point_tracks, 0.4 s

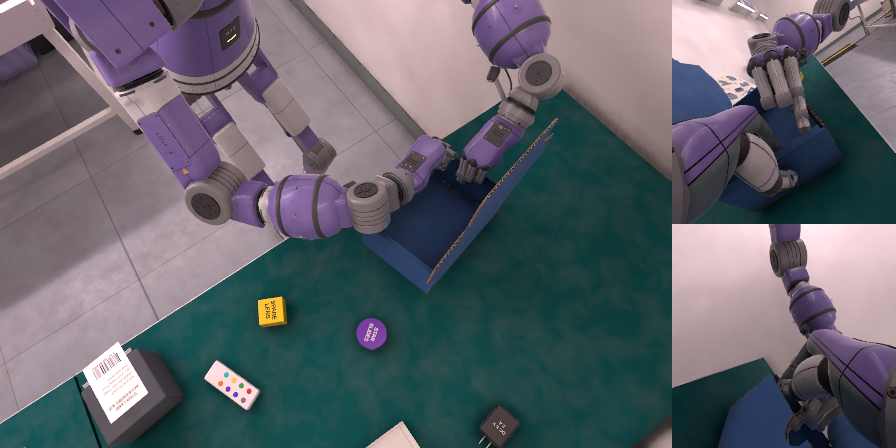R 211 -124 843, 66 2 75, 35 -89 -28, 0, tips 16 51 123, 15 62 128, 6 44 67, -10 41 60. L 261 -94 857, -7 56 83, 68 -58 45, 3, tips 16 -33 124, 17 -55 123, 7 -46 61, -10 -43 55. Base. Camera 830, -10 -38 -92
0: (409.3, 151.4, 0.753)
1: (439.4, 165.0, 0.846)
2: (443.7, 155.6, 0.840)
3: (0.016, 0.051, 0.123)
4: (0.015, 0.062, 0.128)
5: (0.006, 0.044, 0.067)
6: (-0.010, 0.041, 0.060)
10: (486.5, 132.7, 0.758)
11: (467.7, 173.4, 0.863)
12: (461.5, 179.5, 0.852)
13: (0.016, -0.033, 0.124)
14: (0.017, -0.055, 0.123)
15: (0.007, -0.046, 0.061)
16: (-0.010, -0.043, 0.055)
base: (0.000, 0.000, 0.000)

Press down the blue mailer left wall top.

0: (407.1, 148.3, 0.738)
1: (436.6, 164.1, 0.832)
2: (441.2, 154.6, 0.827)
3: (0.015, 0.046, 0.122)
4: (0.017, 0.048, 0.123)
5: (0.006, 0.046, 0.071)
6: (-0.010, 0.041, 0.064)
10: (482.5, 137.0, 0.757)
11: (465.9, 174.8, 0.864)
12: (460.4, 180.6, 0.856)
13: (0.015, -0.040, 0.122)
14: (0.017, -0.054, 0.123)
15: (0.006, -0.044, 0.063)
16: (-0.010, -0.043, 0.056)
